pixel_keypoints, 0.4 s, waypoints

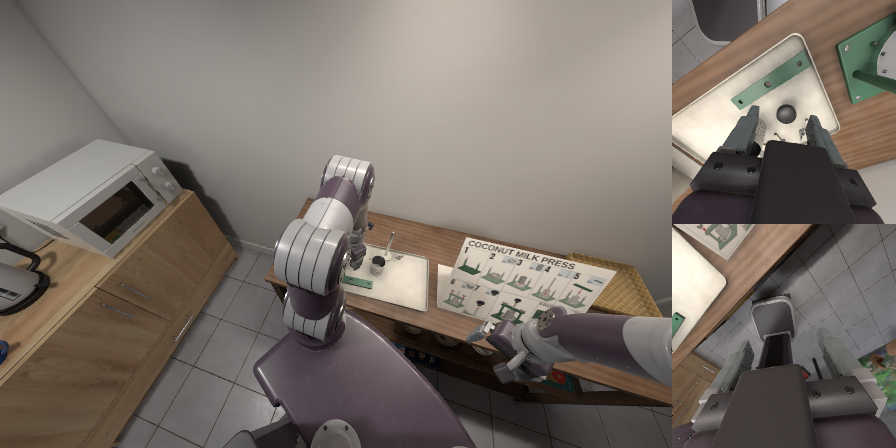R 373 311 533, 0 62 79, 68 58 -45, 94. L 56 135 856, -2 61 79, -56 -66 50, 68. Base. Head 47 52. Camera 876, 0 -61 -79

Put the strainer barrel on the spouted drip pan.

R688679500632665500680725501 L549519499538531507548563489 B500500500
